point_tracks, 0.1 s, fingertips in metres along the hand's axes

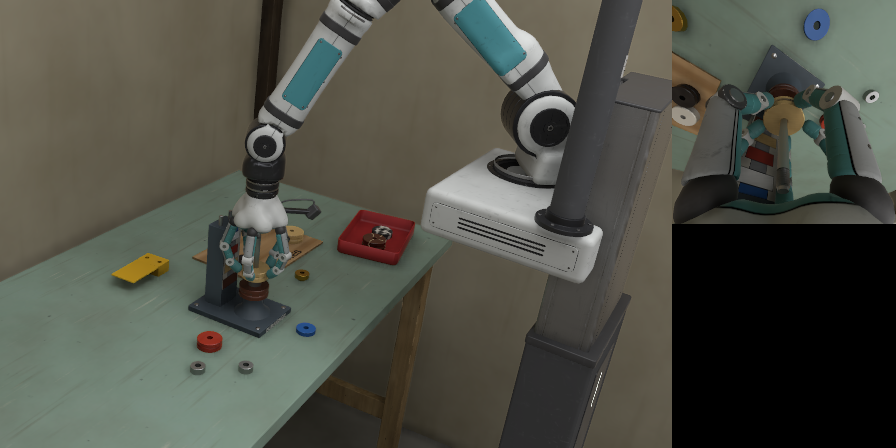R -151 79 1438, -11 90 41, -73 21 -65, 51, tips 0 -33 147, 31 -11 146, 19 27 146, -19 28 146, -32 -10 146. Camera 789, 12 -90 -41
0: (259.7, 206.7, 1.388)
1: (269.7, 260.2, 1.461)
2: (240.0, 269.2, 1.415)
3 thumb: (0.000, -0.033, 0.147)
4 index: (0.031, -0.011, 0.146)
5 middle: (0.019, 0.027, 0.146)
6 ring: (-0.019, 0.028, 0.146)
7 little: (-0.032, -0.010, 0.146)

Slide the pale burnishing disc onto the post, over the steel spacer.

0: (261.1, 185.8, 1.372)
1: (272.4, 240.7, 1.446)
2: (239.9, 249.8, 1.396)
3 thumb: (0.000, -0.036, 0.146)
4 index: (0.034, -0.011, 0.146)
5 middle: (0.021, 0.029, 0.146)
6 ring: (-0.022, 0.030, 0.146)
7 little: (-0.034, -0.011, 0.146)
